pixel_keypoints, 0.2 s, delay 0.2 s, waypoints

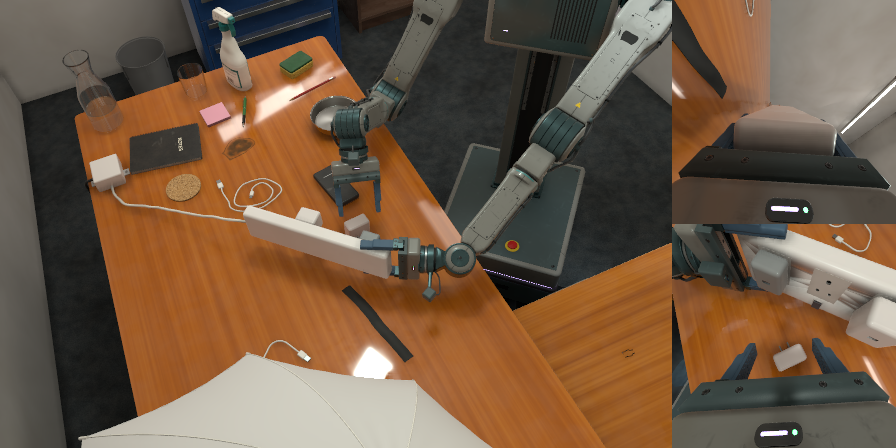R 57 -37 1497, 11 94 31, -99 12 -2, 80. L 71 77 1415, -99 -3 15, -11 -57 -81, 94. Camera 1282, -9 -60 -79

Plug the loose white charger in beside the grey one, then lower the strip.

R500401517531456529495478517 L584550500532521504532563494
